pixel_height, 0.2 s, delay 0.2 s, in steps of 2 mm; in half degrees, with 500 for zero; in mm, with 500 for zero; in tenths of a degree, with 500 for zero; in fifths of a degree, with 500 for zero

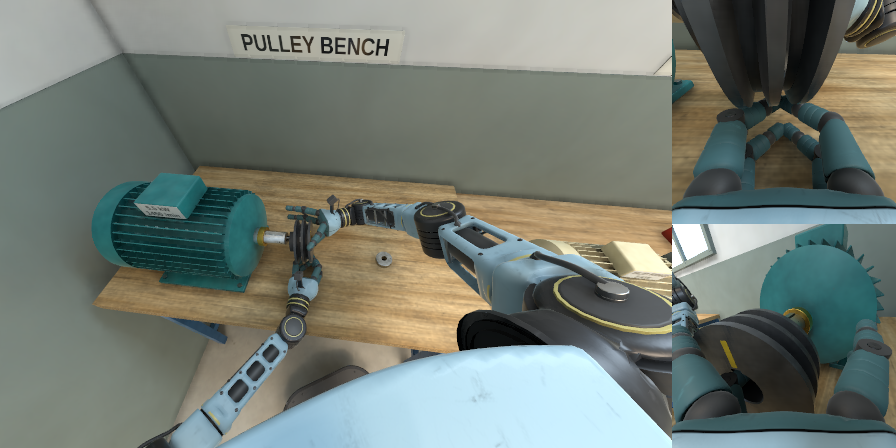R -116 522 383, -92 -10 -38, -39 12 91, 112, tips 19 -94 113, 19 80 125, -19 81 123, -19 -23 129. L -78 630 342, 14 17 98, 99 -2 -14, 0, tips 18 2 129, 19 -7 131, -19 -5 130, -19 4 130. Base. Head -22 52. Camera 1484, 0 79 61, 100 0 0

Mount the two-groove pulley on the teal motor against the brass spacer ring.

R297229482505501499500t500501501i500500500m500500500r500498500 L310258430500501502501t501481488i500531479m500530480r500470480 B500500500
